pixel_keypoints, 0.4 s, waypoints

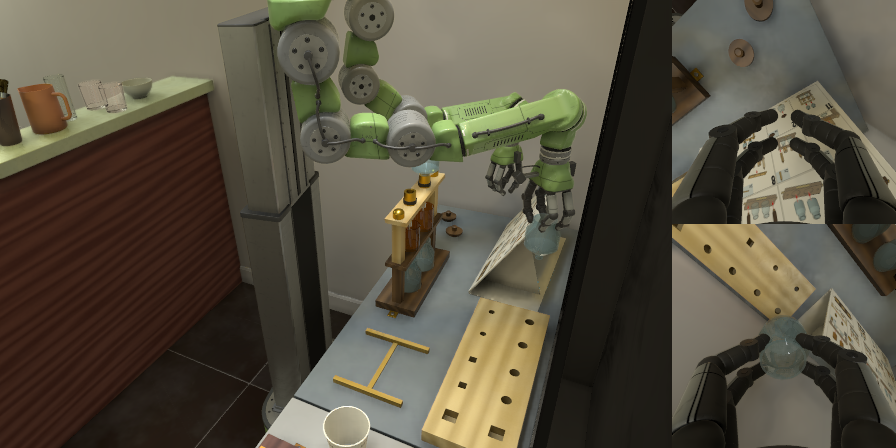R 470 -8 1122, 7 86 51, -25 -48 84, 27, tips 19 -22 146, 18 21 146, -18 25 146, -18 -28 146. L 520 -112 1544, 6 86 51, 89 -28 35, 14, tips 18 15 147, 18 -15 147, -18 -15 146, -18 15 146. Base. Camera 878, -6 -86 -51

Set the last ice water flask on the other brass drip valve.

R721322452717407459708399449t499518492i500473488m500471488r500530489 L669391500669442500661446500t500500500i500500500m500499500r500500500 B500500500
